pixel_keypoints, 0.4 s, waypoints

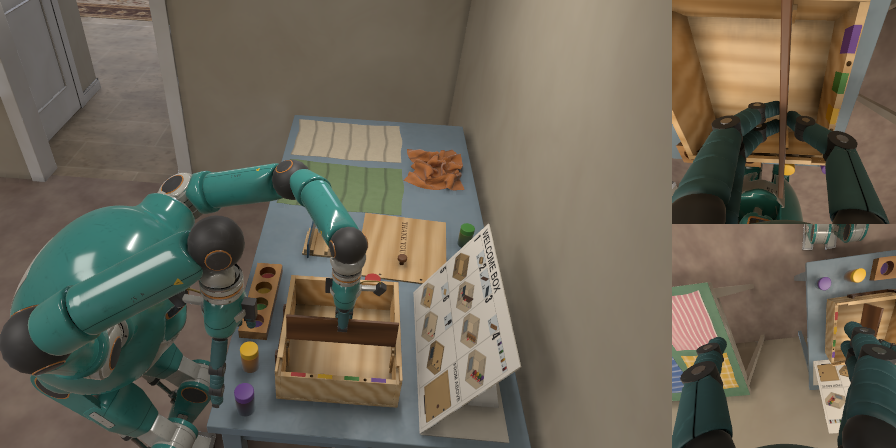R -163 206 849, -4 77 63, 14 -62 77, 126, tips 0 -75 146, 12 74 147, -12 74 147. L 16 218 1196, -3 76 65, -8 65 -76, 0, tips 0 9 144, 12 -9 146, -12 -8 146. Base. Camera 1090, 4 -77 -63

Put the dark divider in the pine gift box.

R388617500 L508607518505663519506657515t500472482i500524487m500524486 B500500500
